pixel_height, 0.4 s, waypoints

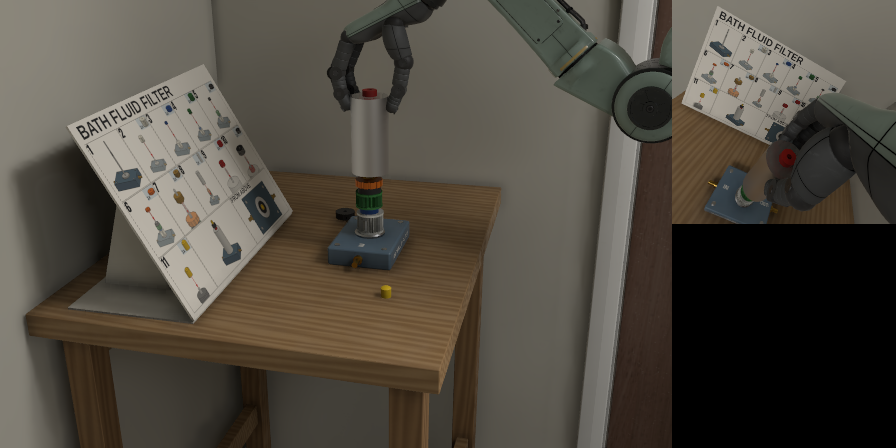R 45 278 1194, -6 99 -14, -94 -1 34, 49, tips 19 23 148, 27 91 150, 5 91 150, -16 86 145. Base. Camera 522, -1 37 93, 100 2 0

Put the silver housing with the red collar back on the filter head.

R369129199503500500485t501521496i499484497m500494499r500501500 B500500500
